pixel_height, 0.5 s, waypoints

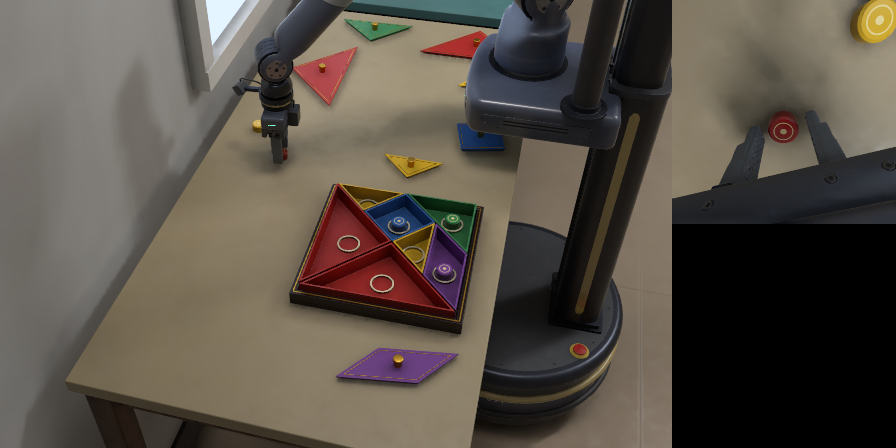R -138 1054 1355, 0 100 1, 14 -1 99, 46. Base. Camera 1075, -1 68 73, 100 2 0

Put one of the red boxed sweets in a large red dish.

R280149021500500500480
